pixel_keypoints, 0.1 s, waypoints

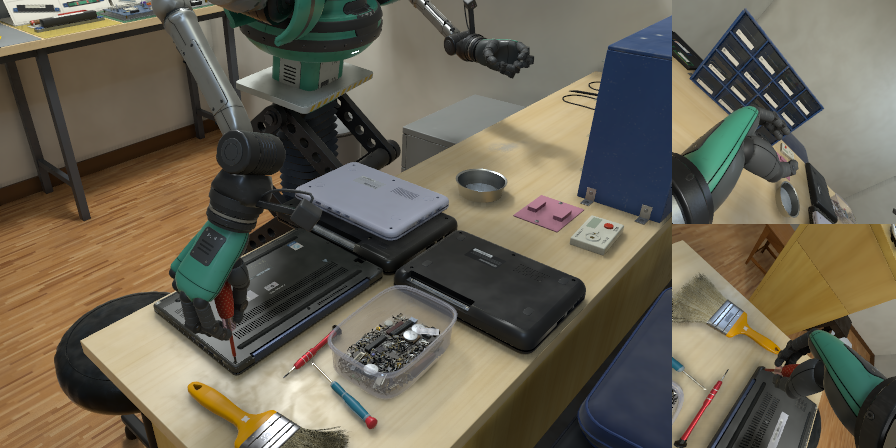R -138 124 765, 8 72 69, -66 56 -50, 9, tips 16 33 124, 24 58 125, 6 56 125, -10 44 56, -22 42 51. L 373 -357 1317, -19 52 -83, -98 -5 20, 42, tips 15 -18 124, 23 -75 126, 6 -75 125, -10 -40 66, -21 -39 60. Base. Camera 584, -2 -86 -51

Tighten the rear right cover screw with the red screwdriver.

R366549504398639498384652506t501517495i498491497m500495498r500500500l500500500 L667232500652255500684255499t500500500i500500500m500500500r500500500l500500500 B500501500
